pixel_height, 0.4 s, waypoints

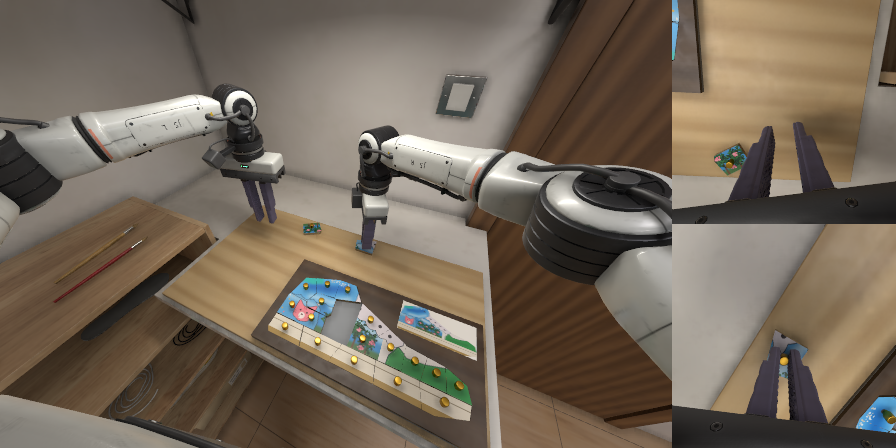R 80 427 407, 0 100 0, 0 0 -100, 11. L -179 367 441, 1 100 0, -97 1 23, 24. Base. Camera 462, 0 67 75, 100 0 0

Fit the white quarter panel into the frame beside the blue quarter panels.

R365234071500500500489 L265215095500500500500 B500500500
